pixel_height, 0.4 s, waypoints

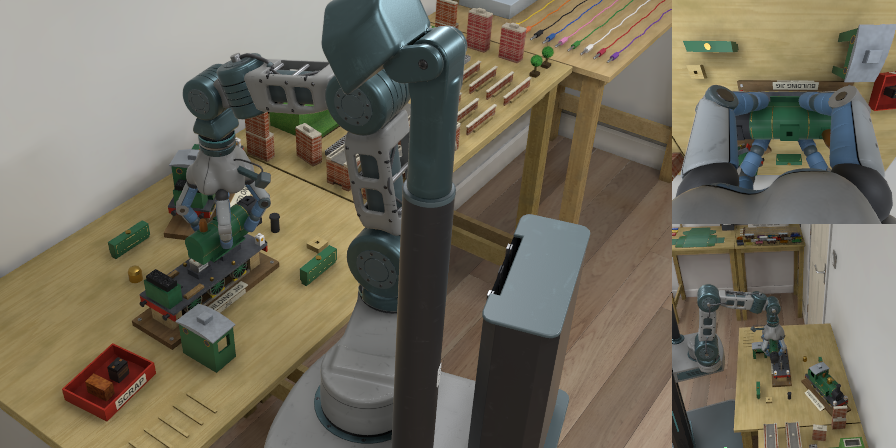R -198 963 1269, 0 100 0, -99 0 -13, 62, tips 0 -40 156, 40 0 157, 0 40 157, -40 0 157. Base. Camera 1121, 0 60 80, 100 1 0

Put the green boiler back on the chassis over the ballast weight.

R213224143500500500485t500511497i482500494m500483495r517500494 B500500500
